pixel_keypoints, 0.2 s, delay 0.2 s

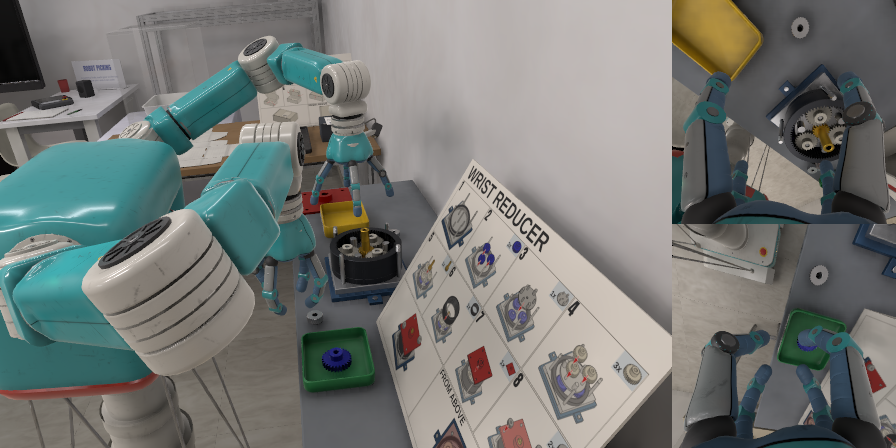R -63 101 720, 7 90 44, 91 12 -40, 44, tips 0 -29 123, 29 0 123, 0 29 123, -28 0 123. L 31 -55 981, 7 90 44, 99 -11 6, 126, tips 0 73 123, 73 0 123, 0 -73 123, -73 0 123. Base. Camera 510, -8 -90 -43

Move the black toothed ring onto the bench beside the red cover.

R445491500434599501476612499t500500500i500500500m500500500r500500500 L522389426566477430486491430i500500500m500500500r500500501 B500500500
